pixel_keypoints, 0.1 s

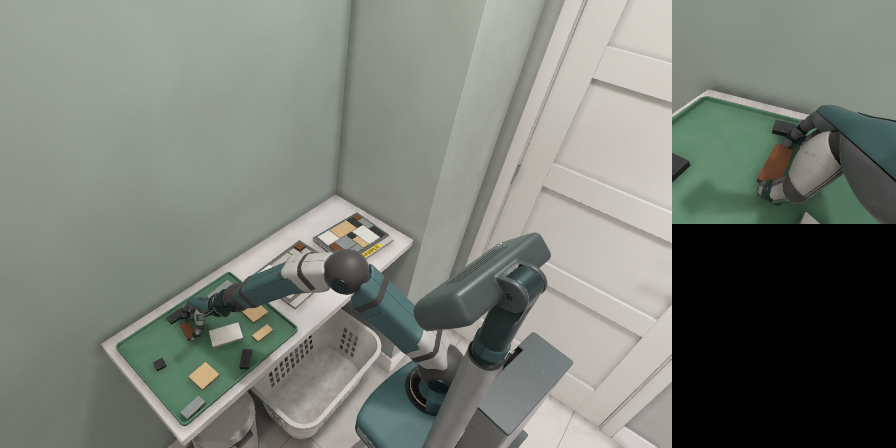R -427 303 1274, -43 84 33, -62 -55 56, 35, tips 16 12 125, 15 81 125, 7 44 67. Base. Camera 1109, 7 -75 -65

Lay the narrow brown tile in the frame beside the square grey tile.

R362605494356661504349648496t499505500i500495500m500500500 B500500500
